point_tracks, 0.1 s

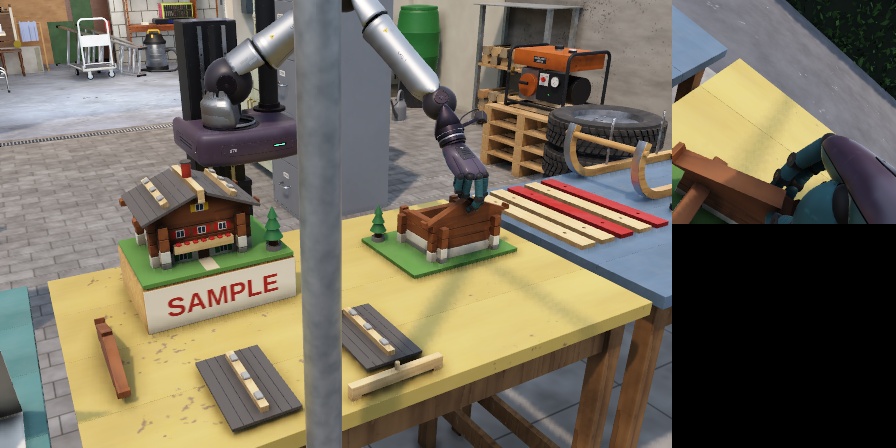R 298 -44 1365, 0 92 40, 46 35 -81, 13, tips 15 30 124, 25 57 125, 6 58 125, -10 43 56, -22 42 51. Base. Camera 616, 0 -92 -38
0: (473.2, 151.6, 1.317)
1: (463.9, 201.0, 1.378)
2: (473.2, 205.7, 1.352)
3: (0.015, 0.030, 0.124)
4: (0.025, 0.057, 0.125)
5: (0.006, 0.058, 0.125)
6: (-0.010, 0.043, 0.056)
7: (-0.022, 0.042, 0.051)
base: (0.000, 0.000, 0.000)

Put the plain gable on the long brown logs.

0: (473.1, 152.4, 1.319)
1: (465.7, 202.6, 1.375)
2: (471.4, 205.5, 1.358)
3: (0.016, 0.036, 0.123)
4: (0.024, 0.053, 0.124)
5: (0.006, 0.056, 0.125)
